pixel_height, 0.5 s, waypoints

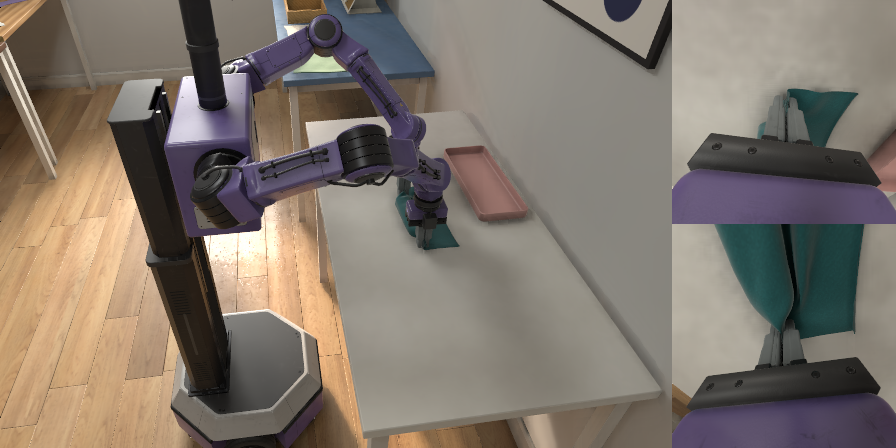R 217 879 979, 0 100 0, 99 -1 10, 7. L 188 879 1200, 0 100 0, 99 0 11, 7. Base. Camera 893, -1 64 77, 100 1 0

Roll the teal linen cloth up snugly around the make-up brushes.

R422233038500500501499 L402183038500500500501 B500500500
